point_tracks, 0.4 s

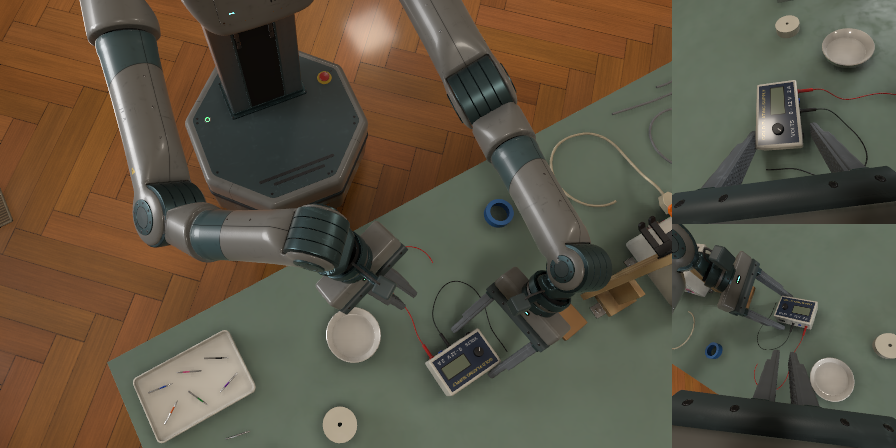R 108 115 896, 51 38 77, -68 73 9, 16. L 254 222 996, -41 61 68, -59 -74 31, 88. Camera 1043, 0 -31 -95
0: (367.1, 271.3, 0.803)
1: (409.3, 286.4, 0.894)
2: (394.0, 302.5, 0.897)
10: (518.6, 313.7, 0.914)
11: (456.7, 322.8, 1.013)
12: (496.9, 371.8, 0.979)

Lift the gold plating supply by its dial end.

0: (367.0, 271.4, 0.803)
1: (409.2, 286.5, 0.894)
2: (393.9, 302.6, 0.897)
10: (518.5, 314.1, 0.914)
11: (461.2, 328.9, 1.009)
12: (491.1, 365.7, 0.984)
